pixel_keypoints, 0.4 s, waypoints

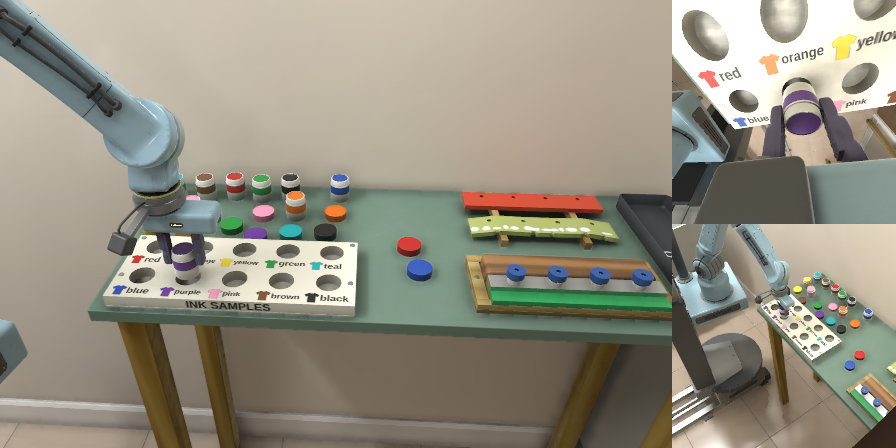R -242 46 771, 0 83 56, 100 4 -5, 35. Base. Camera 535, 0 -83 -56

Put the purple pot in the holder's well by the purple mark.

R324460517323560516356562516
